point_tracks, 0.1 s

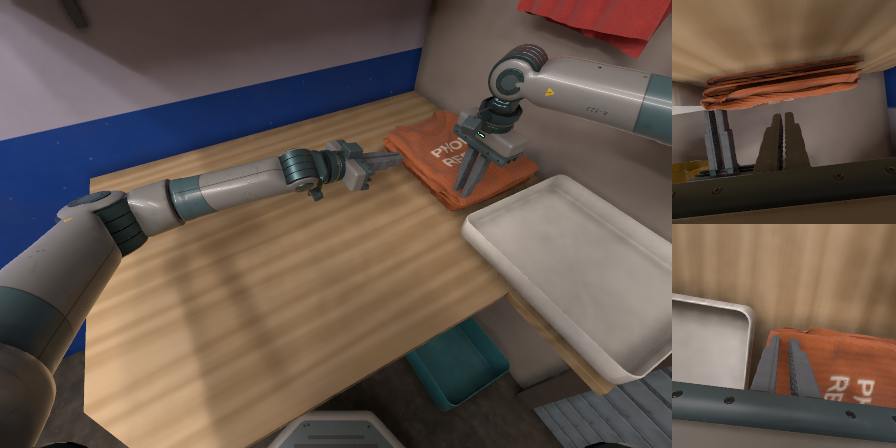R 293 -82 679, -1 63 78, -48 -69 55, 14. L 144 -157 711, 84 -20 50, -49 -67 55, 5. Base. Head 0 50. Camera 1348, 0 -64 -77
0: (482.8, 143.9, 0.585)
1: (467.4, 192.1, 0.670)
2: (456.8, 182.9, 0.688)
10: (354.2, 162.7, 0.651)
11: (391.5, 155.1, 0.718)
12: (397.7, 160.8, 0.704)
base: (0.000, 0.000, 0.000)
head: (0.000, 0.873)

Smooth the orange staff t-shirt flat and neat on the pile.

0: (482.1, 130.2, 0.581)
1: (466.9, 180.5, 0.665)
2: (456.1, 171.6, 0.684)
10: (354.0, 162.8, 0.651)
11: (391.0, 154.8, 0.718)
12: (397.8, 161.1, 0.703)
